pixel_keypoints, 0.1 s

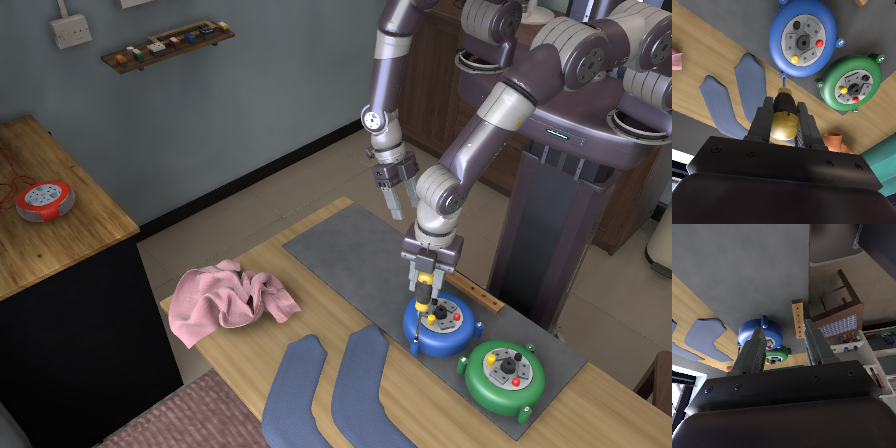R 163 -36 1256, 31 88 35, 74 -45 49, 52. L 166 113 1012, -1 75 66, 91 28 -30, 31. Base. Camera 976, 0 -75 -67

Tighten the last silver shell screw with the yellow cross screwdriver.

R555403500 L596519500597589508579590491 B500500500
